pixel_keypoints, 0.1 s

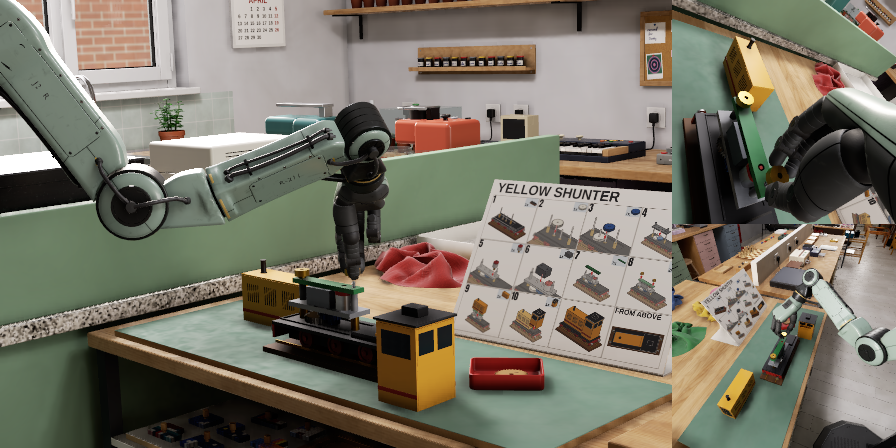R 27 66 1757, 4 97 22, -1 -22 98, 15, tips 19 37 149, 31 72 149, 8 71 150, -14 52 68. Camera 532, -4 -99 -17

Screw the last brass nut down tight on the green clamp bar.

R514456502517568506516563498t501513496i499494498m500494498r500500500
